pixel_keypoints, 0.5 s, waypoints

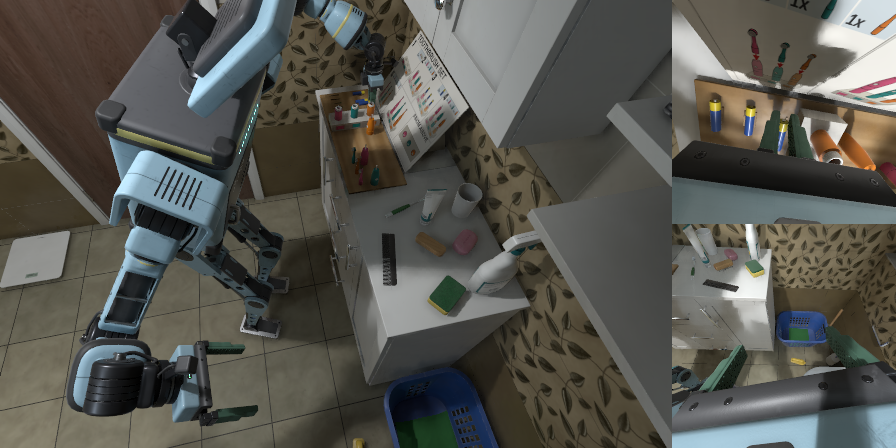R -171 284 671, 77 20 61, 35 65 -67, 110. L 139 -479 1414, 2 60 80, 20 78 -59, 13. Base. Camera 974, 1 -55 -84

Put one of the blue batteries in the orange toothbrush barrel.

R340734500 L525253468537299464538295458 B500500500
